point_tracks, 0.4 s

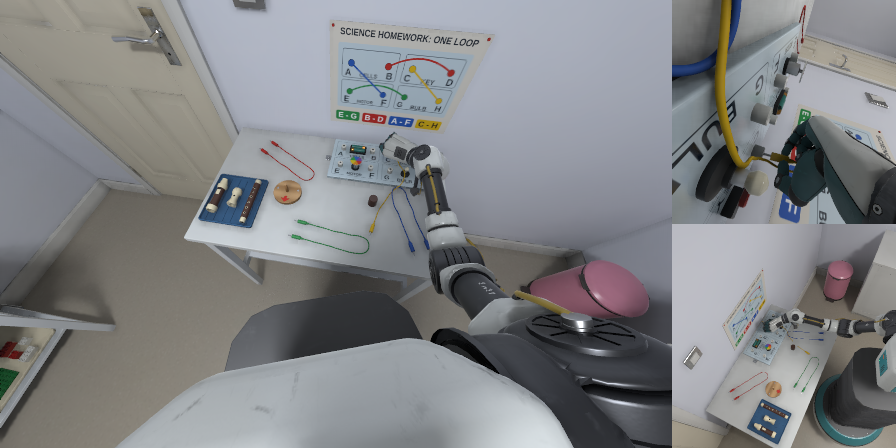R 204 -291 812, 12 -62 78, -98 -17 2, 1, tips 16 34 107, 19 55 108, 6 45 63, -10 43 56, -22 41 51. Base. Head -9 57. Camera 637, 1 -47 -88
0: (394.1, 155.5, 0.719)
1: (394.2, 143.2, 0.812)
2: (388.5, 142.2, 0.812)
3: (0.016, 0.034, 0.107)
4: (0.019, 0.055, 0.108)
5: (0.006, 0.045, 0.063)
6: (-0.010, 0.043, 0.056)
7: (-0.022, 0.041, 0.051)
base: (0.000, 0.000, 0.000)
head: (-0.161, 0.991)

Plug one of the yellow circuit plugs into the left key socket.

0: (394.3, 157.5, 0.724)
1: (394.3, 145.1, 0.817)
2: (388.9, 144.2, 0.817)
3: (0.016, 0.039, 0.104)
4: (0.021, 0.048, 0.104)
5: (0.006, 0.044, 0.063)
6: (-0.011, 0.044, 0.055)
7: (-0.021, 0.041, 0.051)
